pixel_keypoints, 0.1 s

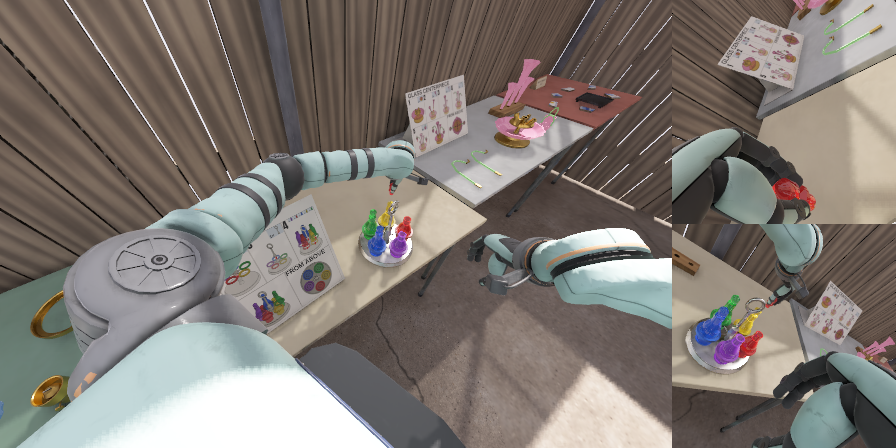R 277 86 432, 3 65 76, 10 -76 64, 38, tips 12 14 105, 20 65 106, 6 64 105. L 191 -122 748, 0 61 79, -26 77 -59, 11, tips 13 -25 105, 20 -48 106, 5 -51 106. Base. Head 37 47. Camera 676, -3 -65 -76

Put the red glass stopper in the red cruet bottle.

R677507499647588495637544503t500500500i500500500m500500500 L578413464567461473568454465t502486496i498507497m500508496 B500500500
